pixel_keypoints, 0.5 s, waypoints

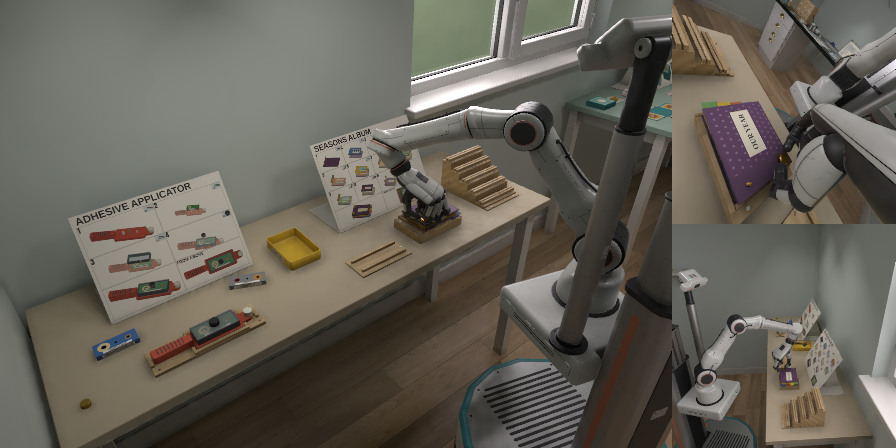R 281 -6 1583, 3 84 54, 93 18 -32, 13, tips 25 42 154, 25 89 157, 9 63 91, -14 59 81, -31 59 73. Base. Camera 924, -4 -84 -54

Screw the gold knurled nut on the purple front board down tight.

R590446501583499491591491512t500500500i499505500m500499512r500499510l501496510 B500500500
